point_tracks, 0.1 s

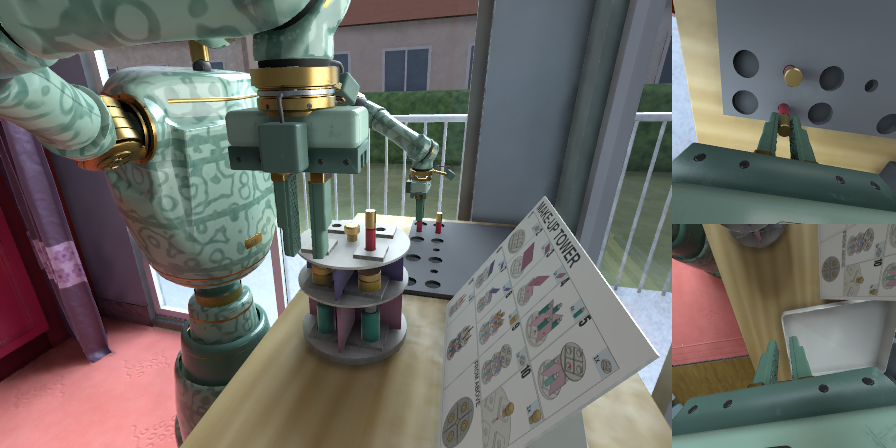R -28 17 336, 3 93 37, 97 7 -24, 17. L 267 -26 1130, 4 93 37, -36 36 -86, 16. Base. Camera 469, -4 -93 -37
0: (296.3, 108.6, 0.291)
1: (287.0, 239.8, 0.340)
2: (323.8, 242.9, 0.331)
10: (420.4, 178.0, 1.086)
11: (417.9, 216.7, 1.115)
12: (419.7, 212.9, 1.146)
base: (0.000, 0.000, 0.000)

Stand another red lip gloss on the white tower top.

0: (296.4, 108.6, 0.291)
1: (287.0, 239.7, 0.341)
2: (323.8, 242.9, 0.332)
10: (420.6, 178.1, 1.087)
11: (418.2, 216.4, 1.118)
12: (419.5, 213.3, 1.143)
